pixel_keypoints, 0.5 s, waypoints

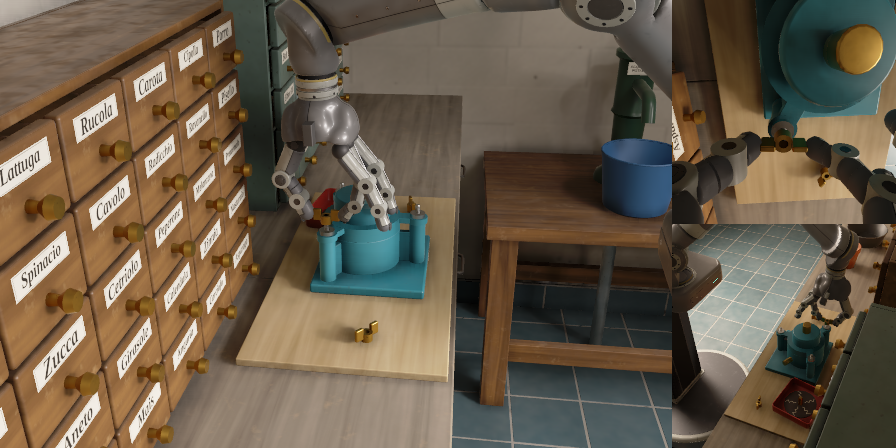R -15 -25 1126, 6 91 42, 97 5 -24, 36, tips 0 -31 175, 30 94 176, 0 28 177, -30 95 176. Camera 1453, -2 -90 -43

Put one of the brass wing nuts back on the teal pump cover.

R483372504478480506501487501t500511497i500501500m500483495r500500500
